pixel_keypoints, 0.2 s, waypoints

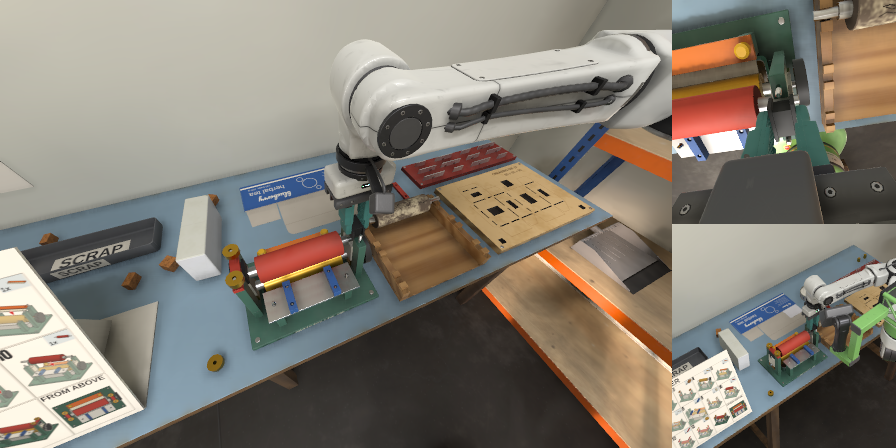R 34 -3 415, 0 64 76, 92 -30 25, 24. Base. Head -25 50. Camera 478, 0 -64 -76

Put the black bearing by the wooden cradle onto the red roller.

R523419512513500516522496502 B500500500
